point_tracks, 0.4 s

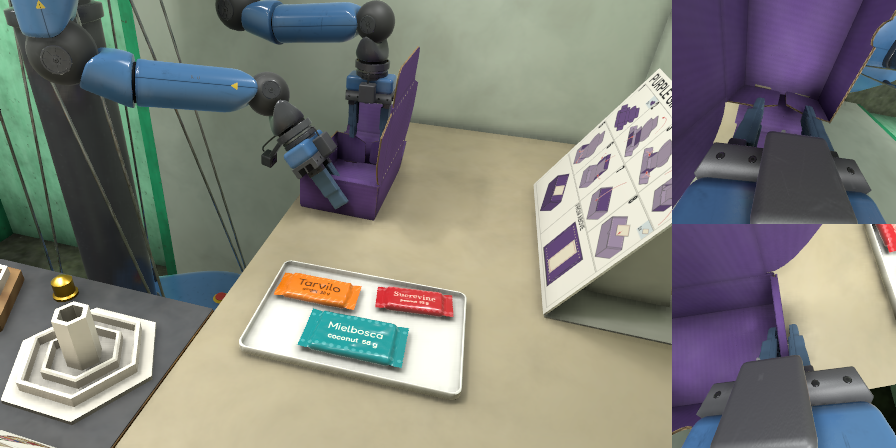R 8 -49 912, 57 80 20, -30 42 -86, 17. L 69 -197 1067, -3 85 53, -96 -16 21, 54. Base. Camera 483, 4 -84 -54
0: (301.4, 142.0, 0.889)
1: (342.4, 192.6, 0.928)
2: (336.6, 200.1, 0.897)
10: (370.8, 75.2, 1.004)
11: (350.4, 129.2, 1.075)
12: (384.3, 133.5, 1.060)
base: (0.000, 0.000, 0.000)

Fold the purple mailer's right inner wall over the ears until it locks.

0: (302.0, 151.3, 0.897)
1: (341.8, 202.0, 0.934)
2: (336.4, 209.0, 0.905)
10: (371.0, 79.1, 1.008)
11: (349.8, 132.3, 1.080)
12: (384.1, 137.1, 1.065)
